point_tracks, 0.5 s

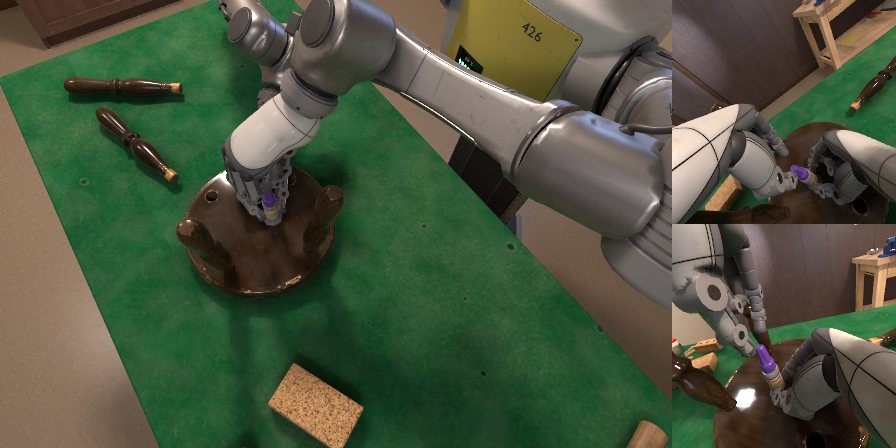R -102 -24 681, 28 93 24, -91 34 -23, 4, tips 16 37 133, 17 67 135, 7 48 68, -11 46 60. L -98 -56 596, -4 47 88, 83 -48 29, 12, tips 15 -30 134, 16 -71 136, 7 -47 80, -11 -43 71. Camera 640, 4 -47 -88
0: (243.9, 132.0, 0.652)
1: (277.1, 204.7, 0.684)
2: (262.3, 209.9, 0.678)
3: (0.016, 0.037, 0.133)
4: (0.017, 0.067, 0.135)
5: (0.007, 0.048, 0.068)
6: (-0.011, 0.046, 0.060)
10: (251.7, 123.0, 0.490)
11: (273.4, 176.5, 0.601)
12: (252.7, 187.2, 0.592)
13: (0.015, -0.030, 0.134)
14: (0.016, -0.071, 0.136)
15: (0.007, -0.047, 0.080)
16: (-0.011, -0.043, 0.071)

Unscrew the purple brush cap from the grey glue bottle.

0: (243.4, 130.8, 0.649)
1: (278.3, 203.3, 0.682)
2: (260.8, 209.5, 0.676)
3: (0.016, 0.033, 0.133)
4: (0.018, 0.073, 0.135)
6: (-0.011, 0.046, 0.061)
10: (251.2, 123.1, 0.490)
11: (272.8, 176.8, 0.601)
12: (252.5, 187.2, 0.592)
13: (0.015, -0.031, 0.134)
14: (0.016, -0.071, 0.135)
15: (0.007, -0.046, 0.079)
